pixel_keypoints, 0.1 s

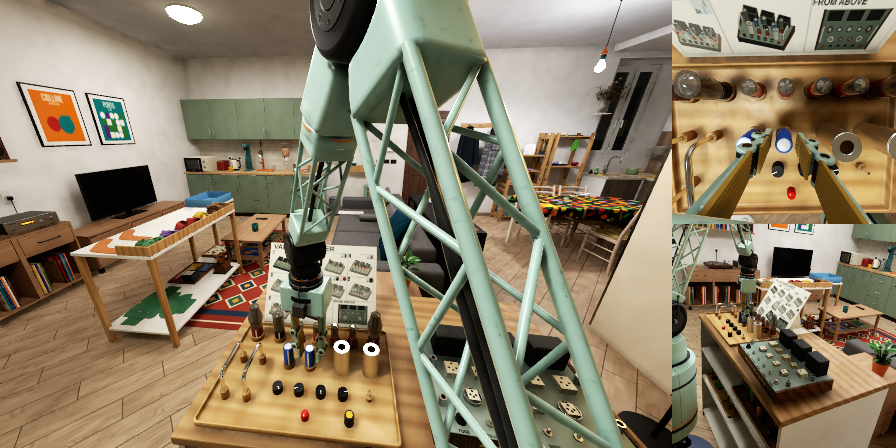R -78 374 708, 0 94 34, 97 9 -24, 46. Base. Head -17 20. Camera 1545, 0 -94 -34

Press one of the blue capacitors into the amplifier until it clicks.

R471638500469685494477688507 B500500500
